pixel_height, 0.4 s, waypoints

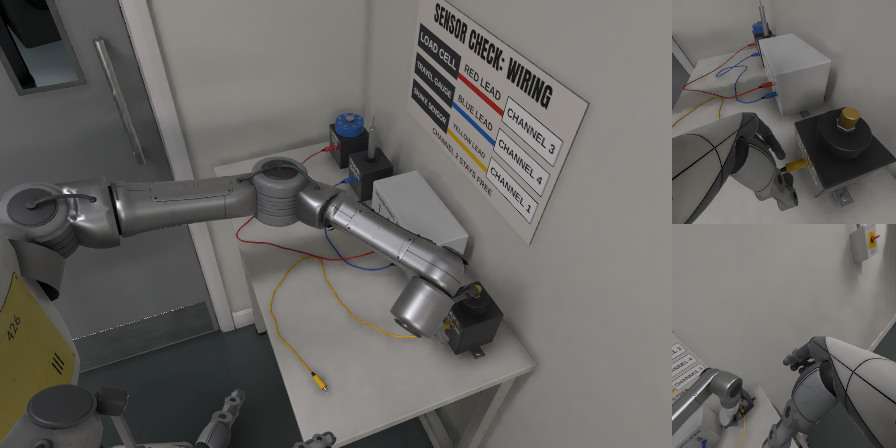R -67 566 237, 41 50 76, 87 5 -50, 104, tips 9 -10 133, 25 112 135, 7 113 135, -11 113 131. L 196 835 534, 45 89 -5, 37 -24 -90, 11, tips 17 -32 122, 18 -70 123, 7 -46 79, -11 -44 70. Camera 894, 0 71 70, 100 0 0

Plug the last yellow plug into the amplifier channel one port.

R277419328500500500500 L414322097506508490499t500500500i500500500m500500501r500500501
